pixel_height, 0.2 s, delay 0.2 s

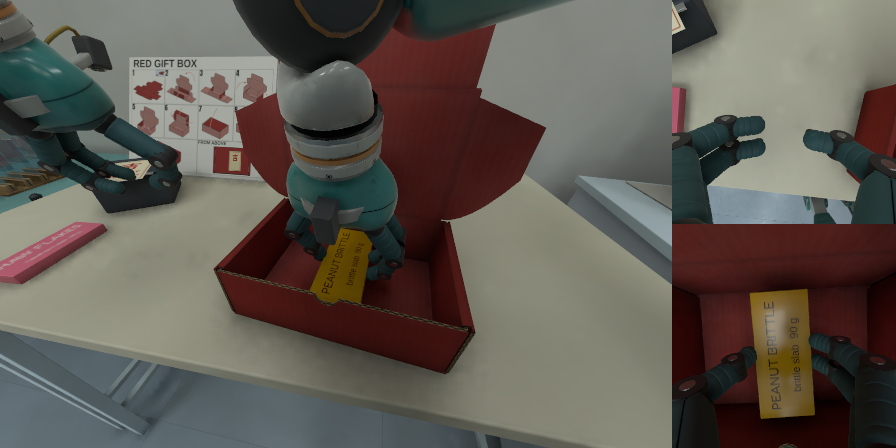R 13 189 200, 8 95 30, 96 0 -27, 50, tips 0 -35 145, 12 32 147, -12 32 146. L -240 123 258, 4 93 37, 100 -1 -9, 32, tips 0 26 130, 12 -24 130, -12 -24 131. Base. Head 0 35. Camera 244, 0 57 82, 100 0 0

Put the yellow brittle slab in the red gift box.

R345275022500500500486t500516497i500486497m500488497 L144185121500500500501t500500499i500500500m500500500 B500500500
